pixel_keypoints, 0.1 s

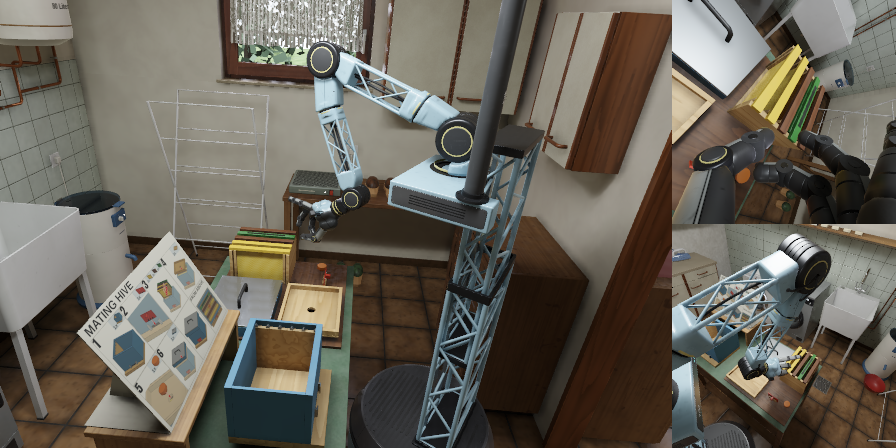R -128 23 1640, -72 43 55, -30 -90 31, 31, tips 0 -25 176, 30 126 155, 0 29 178, -30 -25 147. Camera 1012, 6 -89 -45

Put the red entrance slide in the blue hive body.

R499498521477526511475514513t500500500i500500500m500500500r500499495
